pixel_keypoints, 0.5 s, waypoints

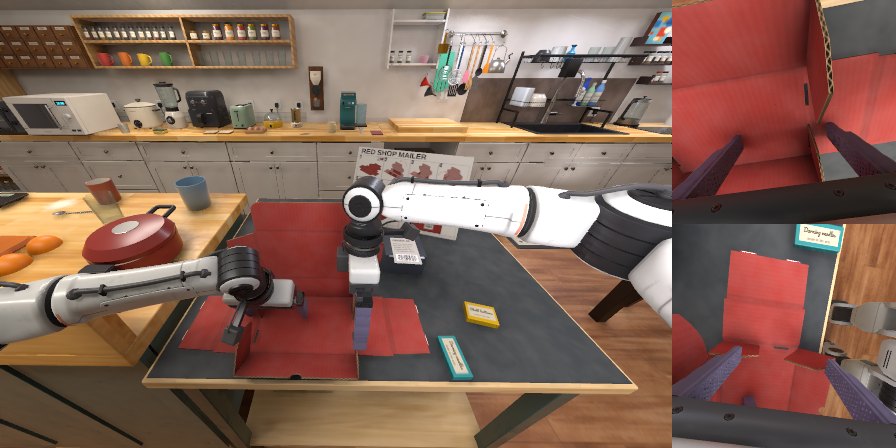R 47 189 476, 0 88 47, -3 47 -88, 128. L -147 221 564, 1 57 82, -100 -2 3, 127. Base. Head 0 34. Camera 518, 0 -83 -56

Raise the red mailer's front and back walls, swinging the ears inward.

R524556528519579532522664557 L429612517411632510471634514 B500500500
